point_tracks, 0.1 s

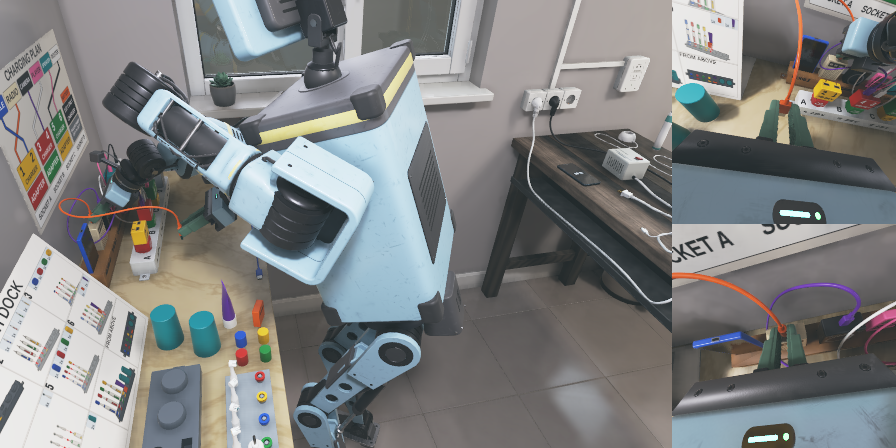R -600 -21 1127, -72 64 26, -22 -57 79, 10. L -345 9 1035, -85 51 13, -21 -57 80, 15. Base. Camera 1580, 2 -82 -58
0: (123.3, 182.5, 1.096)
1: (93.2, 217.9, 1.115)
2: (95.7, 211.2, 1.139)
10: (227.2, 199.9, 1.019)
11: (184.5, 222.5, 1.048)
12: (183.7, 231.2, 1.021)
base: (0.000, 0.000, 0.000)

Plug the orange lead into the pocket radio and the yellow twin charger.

0: (123.7, 187.2, 1.104)
1: (95.2, 221.6, 1.129)
2: (96.8, 217.1, 1.144)
10: (226.6, 199.9, 1.019)
11: (183.8, 224.3, 1.043)
12: (183.4, 229.3, 1.027)
